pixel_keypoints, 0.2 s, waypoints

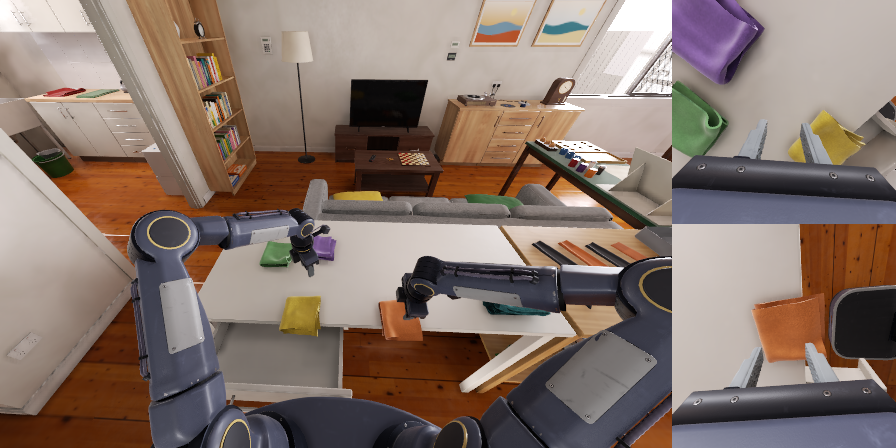R 214 251 686, 2 60 80, -5 80 -60, 56. L -101 156 793, 2 71 70, 53 59 -61, 43. Base. Camera 1597, 0 -75 -66

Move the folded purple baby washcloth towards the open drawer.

R579600500 L468526518477566522467549516 B500500500
